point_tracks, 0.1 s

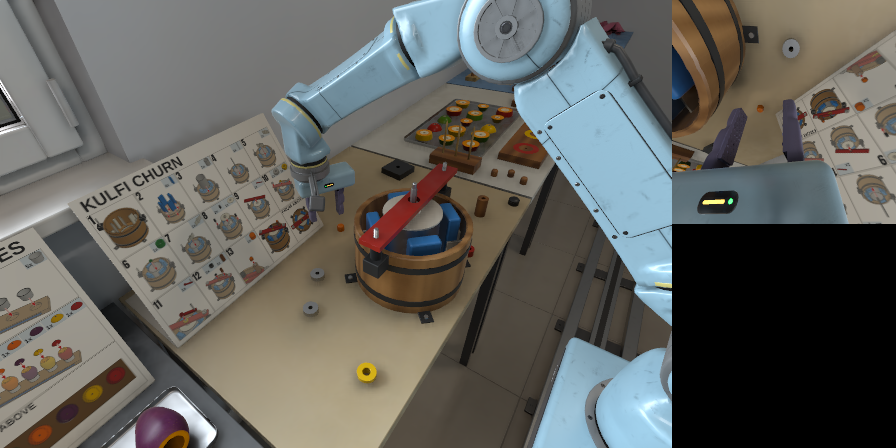R -39 -19 693, 6 79 61, -93 28 -26, 45. Base. Camera 564, -6 -78 -62
0: (307.7, 156.7, 0.620)
1: (330.1, 208.7, 0.702)
2: (298.5, 217.7, 0.685)
base: (0.000, 0.000, 0.000)

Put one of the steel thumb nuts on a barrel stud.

0: (299.5, 185.5, 0.639)
1: (320.0, 230.2, 0.727)
2: (293.1, 244.4, 0.698)
